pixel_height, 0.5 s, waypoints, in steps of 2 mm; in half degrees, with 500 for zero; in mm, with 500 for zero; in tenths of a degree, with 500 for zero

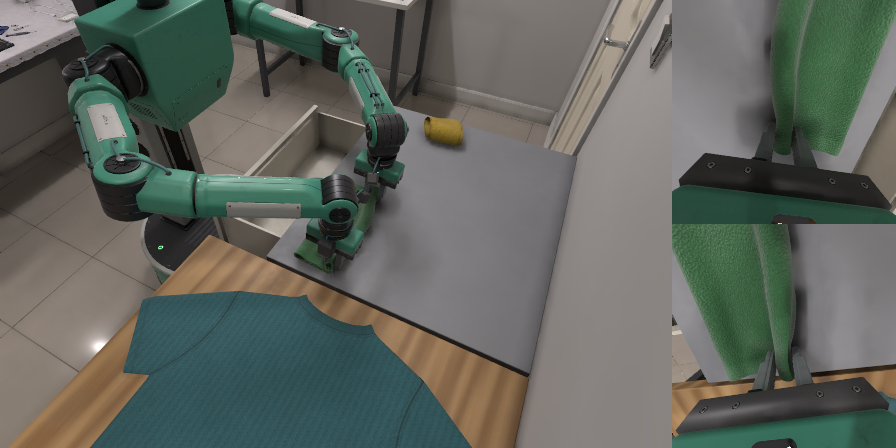R -11 752 548, -6 100 4, 88 7 -47, 23. L 95 752 757, -7 100 3, -88 -7 46, 24. Base. Camera 1531, 0 75 66, 100 0 0

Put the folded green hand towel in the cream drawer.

R327260388501500500485 L369195388500500500484 B500500500
